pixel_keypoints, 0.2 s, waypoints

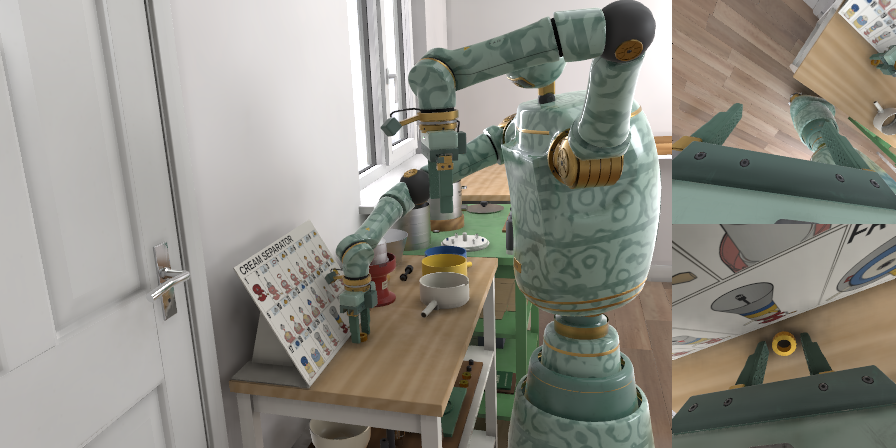R 61 271 1580, 8 97 24, 47 -25 85, 46. L 183 -45 1114, 8 97 24, 0 -24 97, 110. Base. Camera 662, -8 -97 -24

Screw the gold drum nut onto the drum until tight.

R520594500521665511526658490 L600358500 B500499500
